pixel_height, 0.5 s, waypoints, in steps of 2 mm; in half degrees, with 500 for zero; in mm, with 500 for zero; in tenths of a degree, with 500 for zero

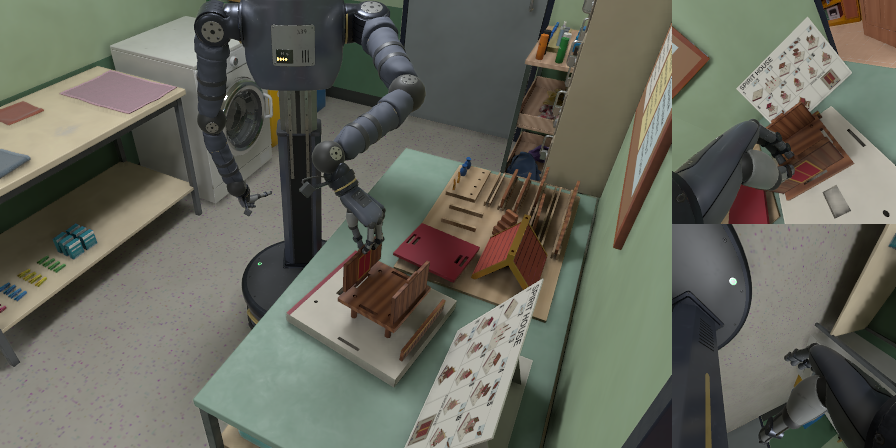R -298 1263 1755, 65 39 65, -66 71 24, 96, tips 15 -12 123, 21 106 124, 4 106 125, -13 107 122, -28 104 102. L 74 786 912, 5 100 -4, -80 6 60, 3, tips 15 -38 125, 24 -56 125, 6 -56 126, -10 -42 56, -22 -42 51. Base. Camera 1821, 1 62 78, 100 -1 0

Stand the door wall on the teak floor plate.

R260198279 L363249510500501499497t500488496i498507498m500506497r500499499l500500500 B500500500
